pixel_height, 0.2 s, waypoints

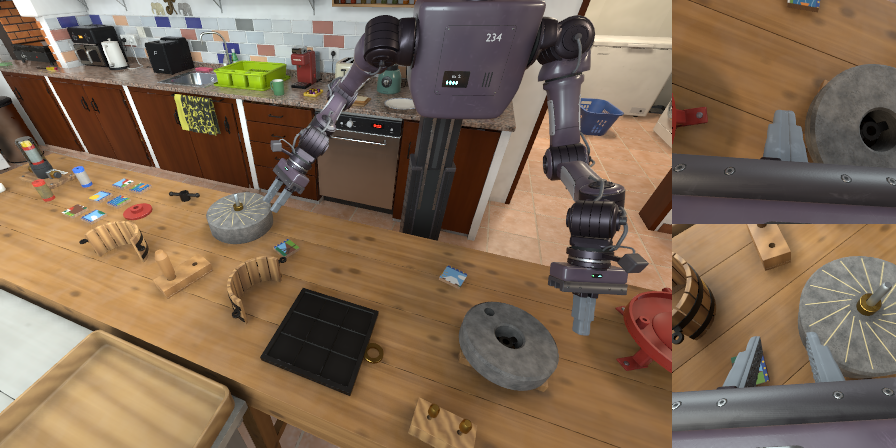R -190 503 739, -60 72 -35, -52 -2 85, 45. L 462 533 349, -5 84 -55, -100 0 8, 0. Base. Camera 636, -1 62 79, 100 1 0

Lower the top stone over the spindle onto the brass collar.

R283211129502489499500 L580326103500500500500 B500500500
